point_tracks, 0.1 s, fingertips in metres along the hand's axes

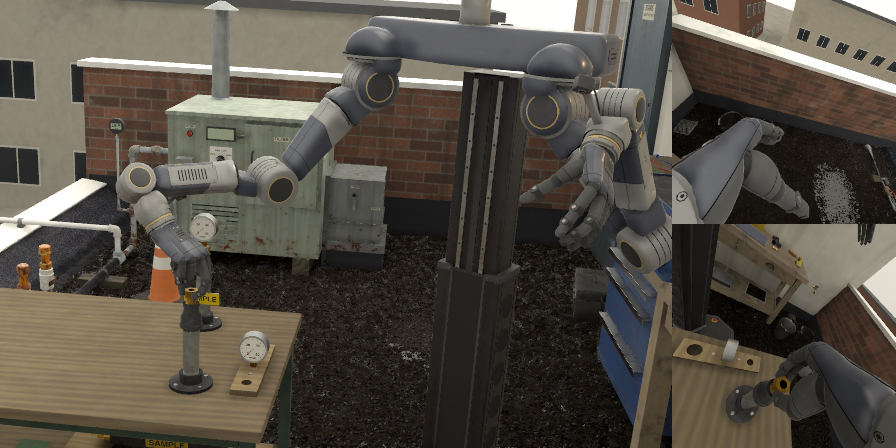R -289 132 1614, -3 96 29, 89 15 -42, 17, tips 15 32 124, 23 63 125, 6 64 125, -10 43 56, -22 42 51. L 315 -14 1222, -78 62 10, -26 -47 84, 96, tips 15 12 123, 21 -106 124, 4 -106 125, -13 -107 122, -28 -104 102. Base. Camera 803, 5 -96 -28
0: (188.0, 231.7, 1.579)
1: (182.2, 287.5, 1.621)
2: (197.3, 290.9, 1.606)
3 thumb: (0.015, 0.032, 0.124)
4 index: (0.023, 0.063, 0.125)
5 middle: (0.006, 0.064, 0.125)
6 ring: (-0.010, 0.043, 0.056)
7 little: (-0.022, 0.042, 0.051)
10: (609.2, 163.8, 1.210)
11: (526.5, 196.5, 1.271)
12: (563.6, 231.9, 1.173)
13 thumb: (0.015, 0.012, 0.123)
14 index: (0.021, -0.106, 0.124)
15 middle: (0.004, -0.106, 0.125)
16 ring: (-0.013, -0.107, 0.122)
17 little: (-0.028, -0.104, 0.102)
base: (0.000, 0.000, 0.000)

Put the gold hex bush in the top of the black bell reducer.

0: (188.1, 232.8, 1.579)
1: (185.4, 289.2, 1.619)
2: (194.2, 291.2, 1.610)
3 thumb: (0.016, 0.052, 0.117)
4 index: (0.022, 0.052, 0.121)
5 middle: (0.006, 0.053, 0.120)
6 ring: (-0.011, 0.042, 0.056)
7 little: (-0.021, 0.041, 0.051)
10: (609.0, 163.9, 1.210)
11: (526.3, 196.5, 1.271)
12: (563.4, 232.0, 1.173)
